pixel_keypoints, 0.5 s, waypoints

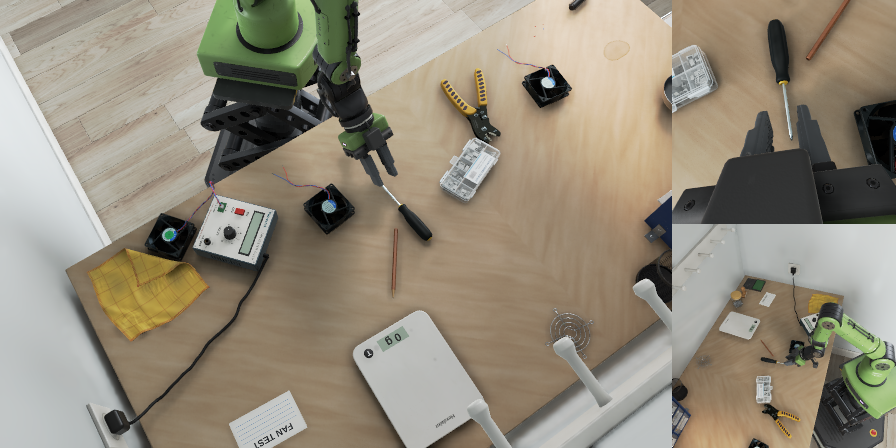R 101 -103 1231, 43 78 46, -80 57 -22, 28. Camera 1148, -3 -40 -92

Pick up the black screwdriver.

R518367549552432525539446527
